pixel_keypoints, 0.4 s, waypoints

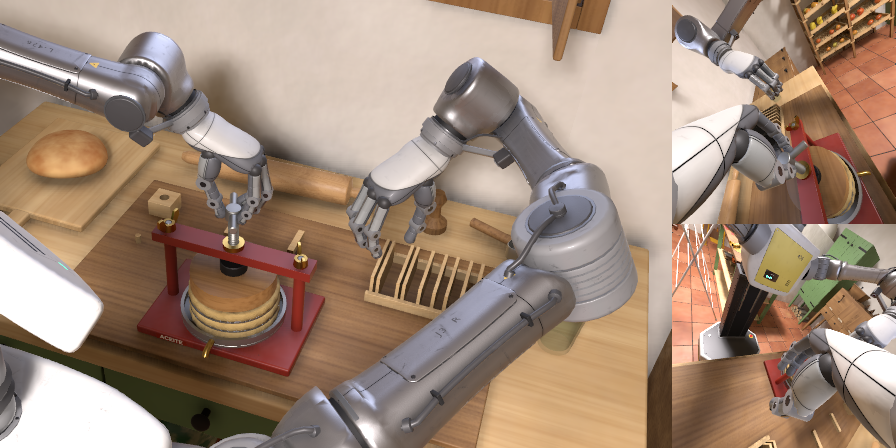R 80 23 1121, -8 78 62, -90 22 -39, 43, tips 14 21 134, 25 81 135, 6 81 135, -11 81 131. L -145 -19 1137, -8 77 63, -100 -9 -1, 15, tips 16 -33 134, 25 -63 136, 6 -65 135, -11 -58 131. Base. Camera 929, 7 -78 -62

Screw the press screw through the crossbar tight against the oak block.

R567418500574516499537529501m500499500 L397375502384478503411483501t500501500i500499500m500499500r500499500 B500500500
